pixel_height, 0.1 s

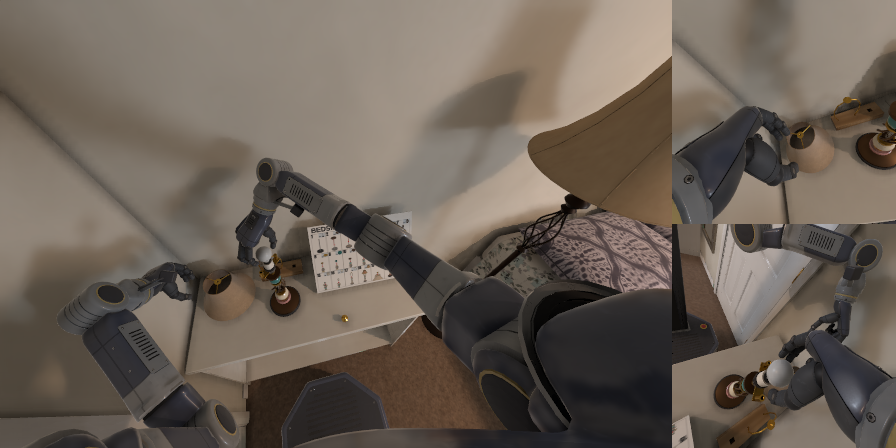R -207 546 343, 0 100 0, -65 0 -76, 52, tips 15 13 125, 24 80 125, 7 80 125, -10 40 66, -21 39 59. L -416 598 265, 19 98 8, 39 0 -92, 44, tips 15 -17 124, 24 -76 126, 6 -77 126, -10 -40 66, -21 -39 59. Base. Camera 921, 0 77 64, 100 0 0

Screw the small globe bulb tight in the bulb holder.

R262252375500497500501t500499500i500500500m500500500r500500500l500500499 L187286323500500500501t499500500i500500500m500500500r500500500l500500500 B500500500
